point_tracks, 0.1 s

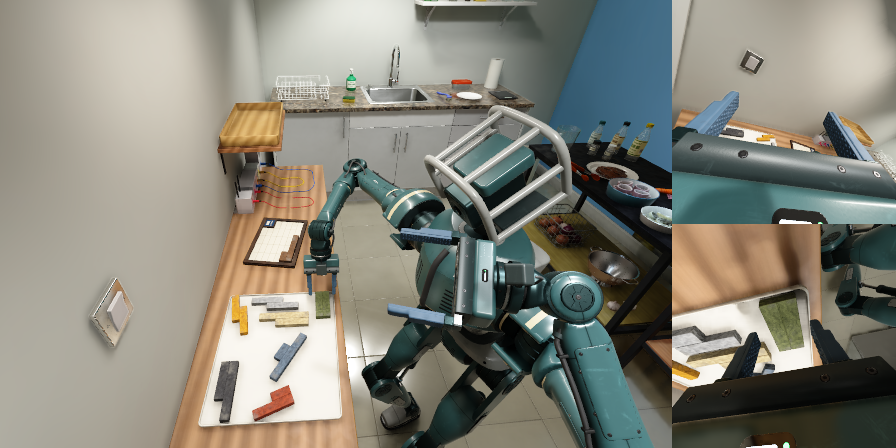R -45 217 1089, 1 95 32, 100 -3 5, 65. L 97 67 484, -96 -12 27, 24 -84 48, 110. Base. Camera 880, 1 -80 -60
0: (320.1, 255.8, 1.050)
1: (308.1, 290.0, 1.086)
2: (334.1, 288.9, 1.091)
10: (491.1, 283.1, 0.452)
11: (407.9, 231.0, 0.515)
12: (395.0, 312.6, 0.453)
base: (0.000, 0.000, 0.000)

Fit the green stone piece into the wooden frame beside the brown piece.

0: (320.1, 260.3, 1.062)
1: (308.3, 294.0, 1.097)
2: (334.1, 292.7, 1.103)
